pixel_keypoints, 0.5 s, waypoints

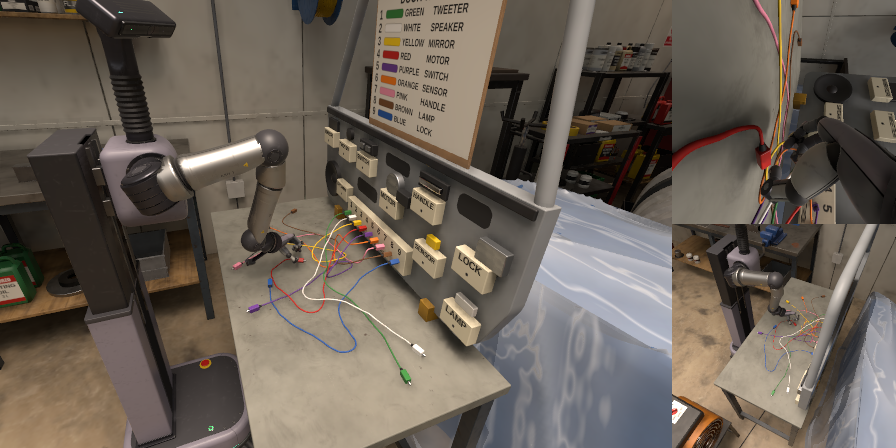R -119 106 1148, 67 64 38, 14 -61 78, 15, tips 14 20 91, 14 59 91, 5 36 63, -9 33 56. Base. Camera 673, 3 -88 -48

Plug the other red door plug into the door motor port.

R437524500464559509466547506t500499500i500499500m500500500r500500500 B500500500
